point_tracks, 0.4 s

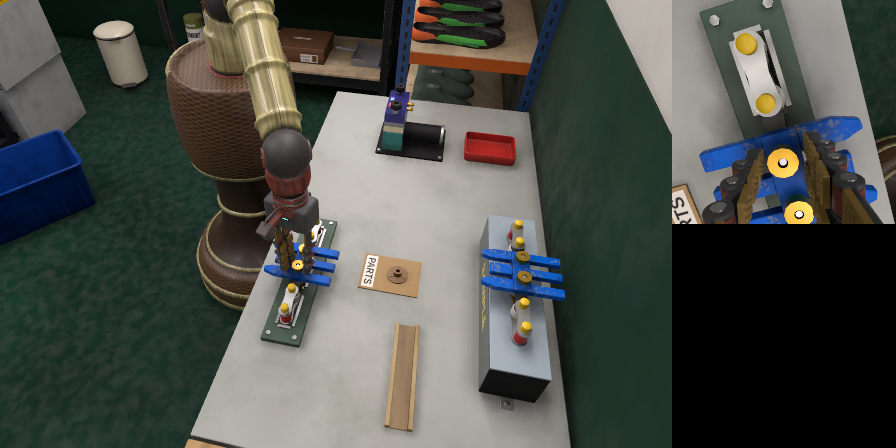R -81 79 960, 0 70 71, -89 -32 32, 34. Base. Camera 1623, 0 -70 -72
0: (292.1, 220.1, 0.874)
1: (307.4, 265.3, 0.951)
2: (285.1, 256.2, 0.969)
base: (0.000, 0.000, 0.000)

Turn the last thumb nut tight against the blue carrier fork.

0: (292.0, 220.3, 0.875)
1: (300.3, 262.6, 0.957)
2: (292.0, 259.2, 0.964)
